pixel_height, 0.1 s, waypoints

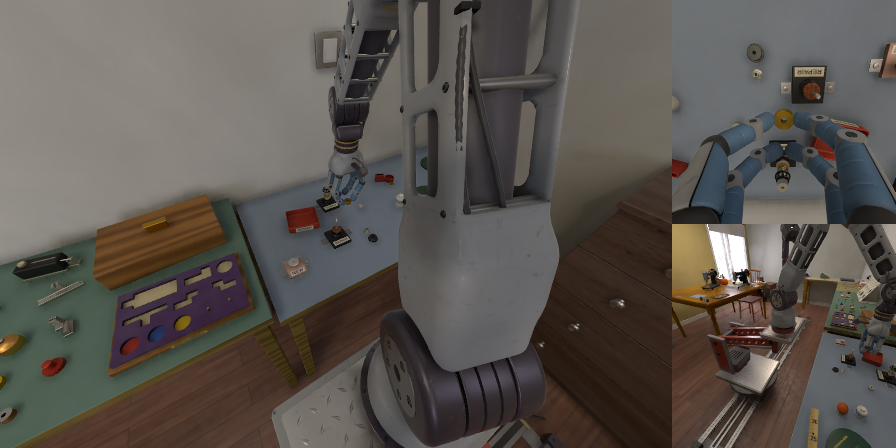R 26 422 542, 0 100 0, -86 0 -50, 18, tips 18 -17 147, 18 17 147, -18 8 144, -18 -9 144. Base. Head -31 45. Camera 549, 0 71 71, 100 0 0

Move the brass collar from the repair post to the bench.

R350194107500499500485t500507497i500492497m500500500r500500500 B500500500 E500499
